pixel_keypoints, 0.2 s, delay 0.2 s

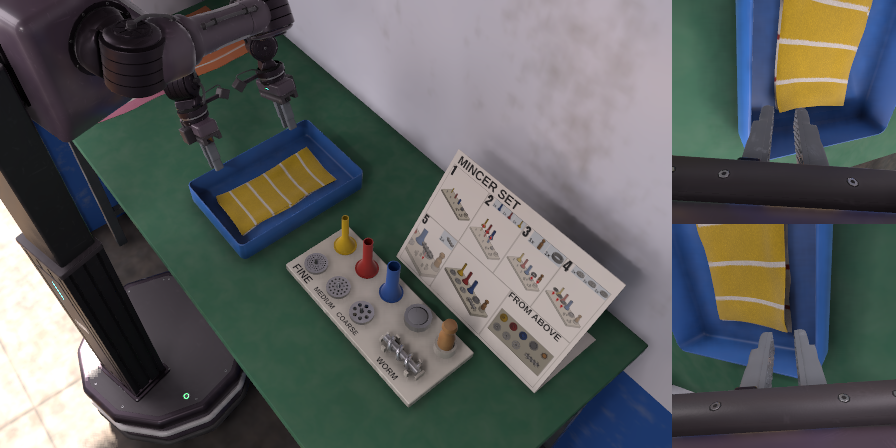R -119 -253 1650, 27 80 53, -56 -32 77, 18. L -288 -145 1572, 27 81 53, 56 31 -77, 18. Base. Camera 1267, -1 -60 -80

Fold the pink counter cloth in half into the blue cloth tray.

R436281502455349502447345502 L360340502382409501375404501 B510547595
